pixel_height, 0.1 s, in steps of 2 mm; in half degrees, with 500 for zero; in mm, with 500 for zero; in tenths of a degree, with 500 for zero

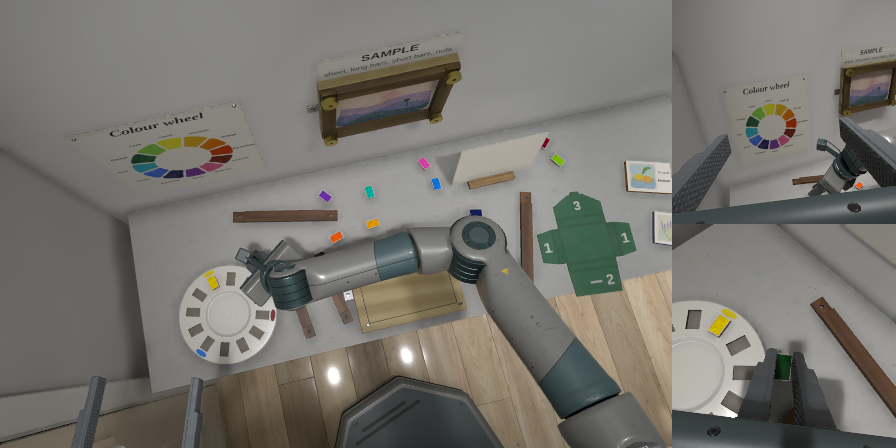R -183 1116 196, -40 86 33, 64 0 77, 18. L -262 730 -49, 2 21 98, 100 -6 -1, 128. Base. Camera 2000, 0 97 24, 100 0 0

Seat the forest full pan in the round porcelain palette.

R224280442500475500495 L146386635500500500500 B500500500
